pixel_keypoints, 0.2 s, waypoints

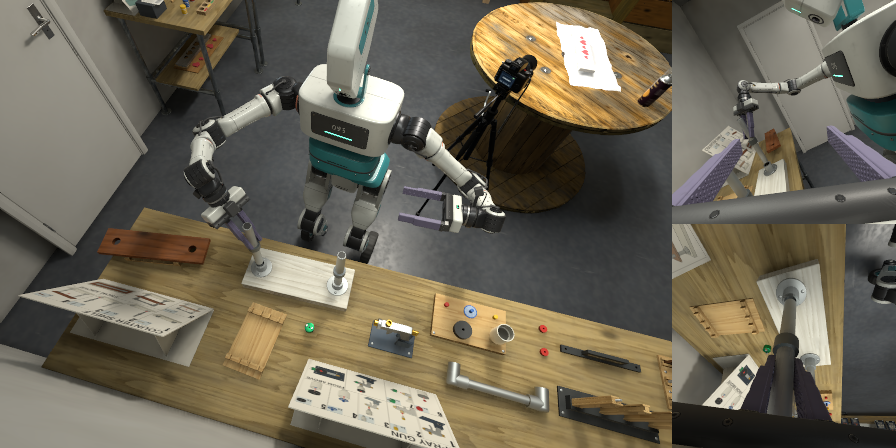R -253 53 1045, 41 72 56, 60 -68 43, 26. L 210 -63 1041, -97 -21 15, 24 -63 74, 128. Base. Camera 1194, 5 -50 -87

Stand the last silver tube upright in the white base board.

R394482501415528506419521495 L607479500
